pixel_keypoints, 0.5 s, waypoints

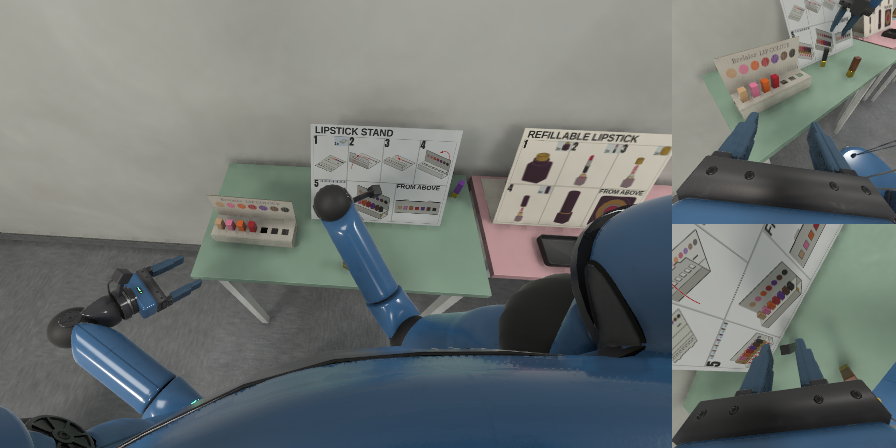R 38 -30 785, 20 5 98, 57 80 -16, 33. L -373 122 707, 59 -34 73, 68 70 -22, 69. Base. Camera 797, 0 -51 -86

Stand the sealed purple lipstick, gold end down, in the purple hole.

R590445517583451515585482508 L298609500 B500500500
